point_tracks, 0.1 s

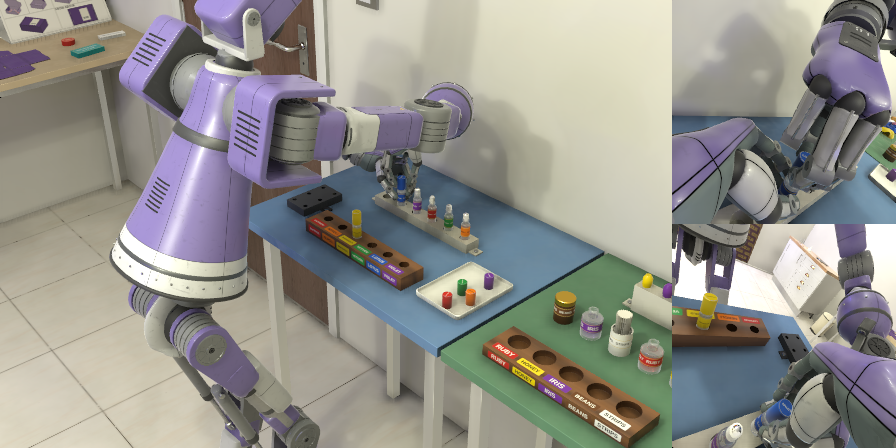R 157 -106 2050, 3 86 51, -99 -5 14, 21, tips 15 29 125, 24 65 126, 7 64 125, -10 40 66. L 157 -73 2076, 26 86 -43, -96 17 -23, 14, tips 16 -30 124, 24 -59 125, 6 -59 125, -10 -43 56. Base. Camera 1868, -3 -86 -51
0: (401.7, 132.2, 1.988)
1: (409.9, 178.7, 2.047)
2: (392.7, 178.0, 2.053)
3: (0.015, 0.029, 0.125)
4: (0.024, 0.065, 0.126)
5: (0.007, 0.064, 0.125)
6: (-0.010, 0.040, 0.066)
10: (386.3, 151.4, 2.127)
11: (393.7, 193.9, 2.072)
12: (407.0, 191.6, 2.079)
13: (0.016, -0.030, 0.124)
14: (0.024, -0.059, 0.125)
15: (0.006, -0.059, 0.125)
16: (-0.010, -0.043, 0.056)
base: (0.000, 0.000, 0.000)

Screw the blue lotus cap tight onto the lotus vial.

0: (401.7, 132.4, 1.989)
1: (405.5, 178.7, 2.049)
2: (397.1, 178.4, 2.051)
3: (0.015, 0.034, 0.125)
4: (0.024, 0.059, 0.126)
5: (0.007, 0.061, 0.125)
10: (386.1, 151.4, 2.127)
11: (396.2, 193.4, 2.073)
12: (404.2, 192.1, 2.078)
13: (0.017, -0.041, 0.121)
14: (0.023, -0.053, 0.123)
15: (0.006, -0.054, 0.123)
